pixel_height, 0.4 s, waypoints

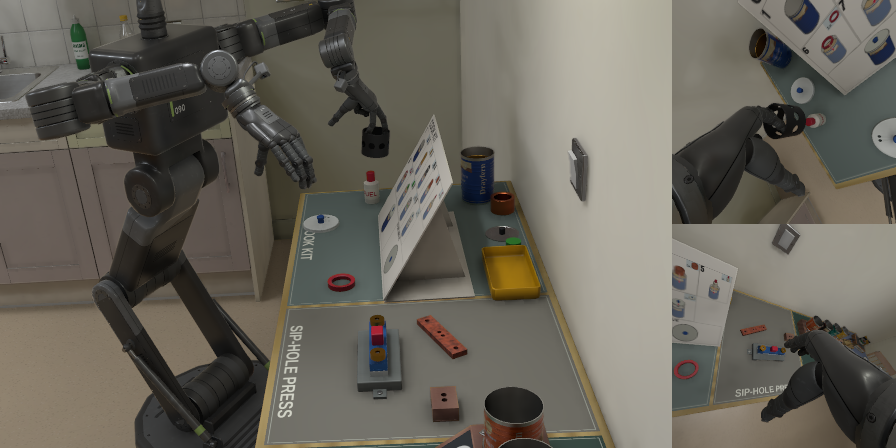R -146 591 1457, 1 100 1, 86 0 -52, 96, tips 15 -12 123, 21 106 124, 4 106 125, -13 107 122, -28 104 102. L -14 712 2039, -36 89 29, -93 -35 -9, 96, tips 13 10 124, 23 -83 127, 9 -134 118, -10 -40 66, -21 -39 59. Base. Camera 925, -4 43 90, 100 8 0

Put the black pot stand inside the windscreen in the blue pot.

R283173334499500501500 L379121222500535499500t500500501i500517498m487485487r500500500l500499500 B500500500
